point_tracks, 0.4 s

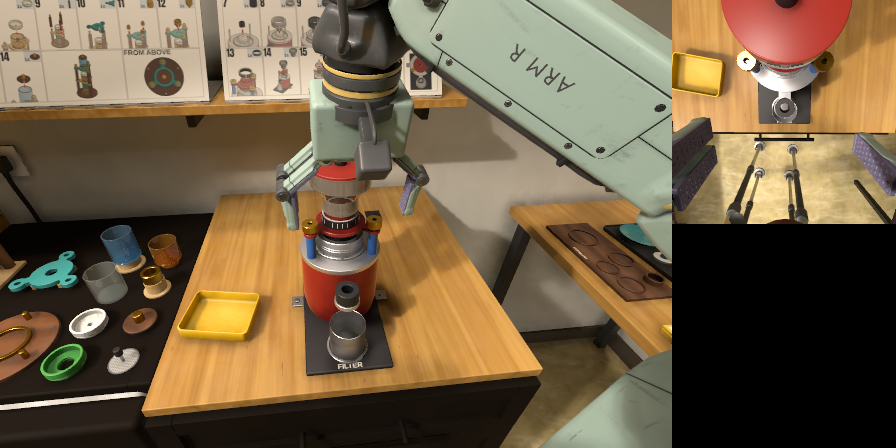R 17 -12 382, -2 68 73, 99 -6 9, 120. Base. Head -1 35. Camera 475, 0 -82 -57
0: (356.6, 118.5, 0.294)
1: (289.3, 215.8, 0.376)
2: (407.5, 209.1, 0.388)
base: (0.000, 0.000, 0.000)
head: (-0.021, 0.611)

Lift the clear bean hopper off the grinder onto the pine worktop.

0: (354.1, 114.4, 0.306)
1: (292.7, 209.4, 0.388)
2: (400.9, 203.4, 0.399)
